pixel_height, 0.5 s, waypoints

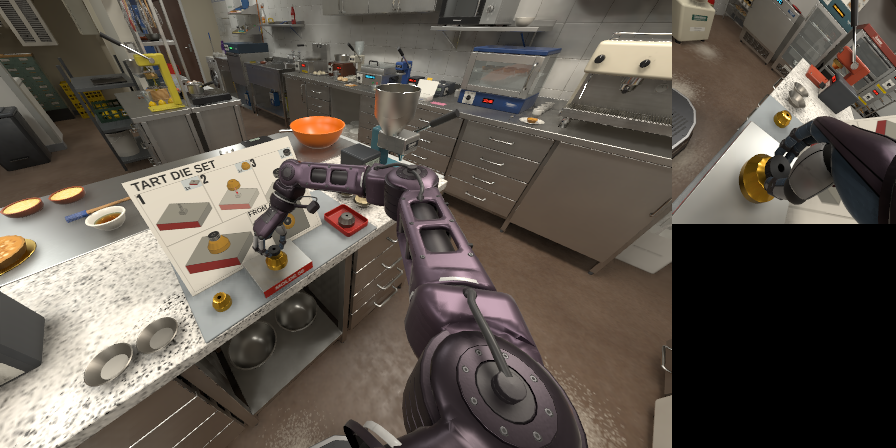R -160 439 407, 0 100 -1, -78 0 -63, 24, tips 14 21 104, 20 57 105, 5 57 104, -8 34 55, -18 33 49. Base. Head -43 41. Camera 531, 0 65 76, 100 0 0

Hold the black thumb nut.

R273249092501605498483t502530488i498485496m500486495r500500497l500500497 B500500500 E502500
